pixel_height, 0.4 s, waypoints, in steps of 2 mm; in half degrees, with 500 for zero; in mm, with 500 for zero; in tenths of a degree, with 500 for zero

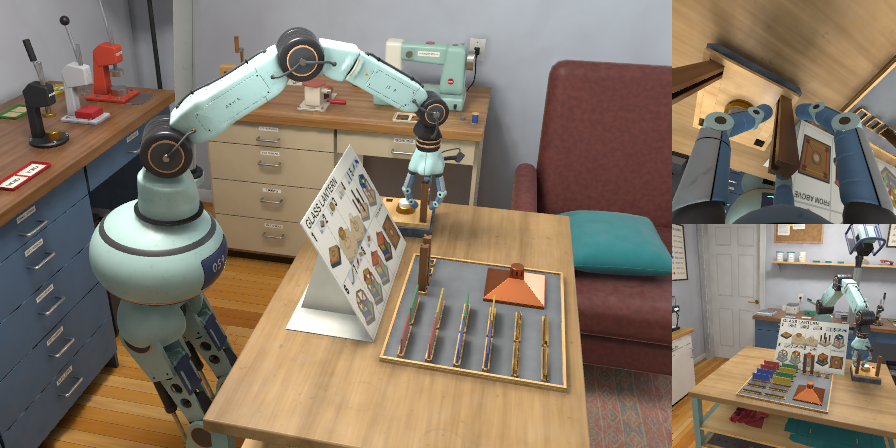R 227 821 1638, 0 100 0, -24 0 -97, 32, tips 0 -24 146, 21 12 147, -21 12 147. Base. Camera 1780, 0 48 88, 100 0 0

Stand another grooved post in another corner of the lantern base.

R425172521500500500499t500501500i500500500m500500500 B500500500
